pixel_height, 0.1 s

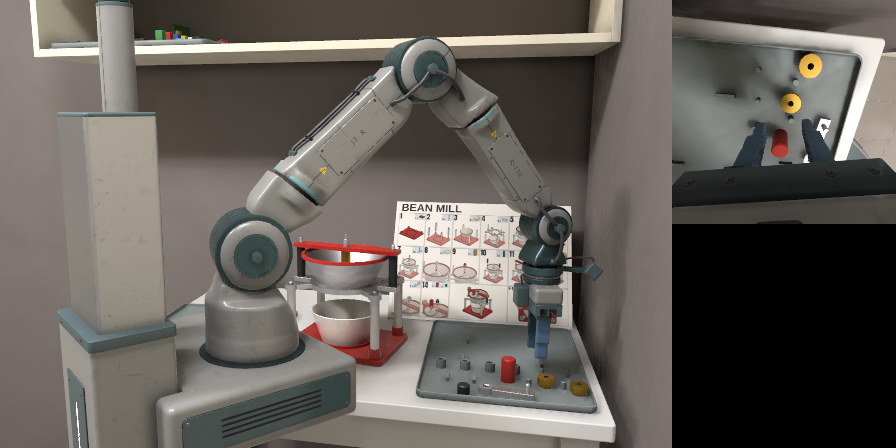R 360 419 1108, -1 100 0, -5 0 -100, 42. Base. Camera 495, 0 17 98, 100 0 0

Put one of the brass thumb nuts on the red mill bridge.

R546358055500499499500 B500500500
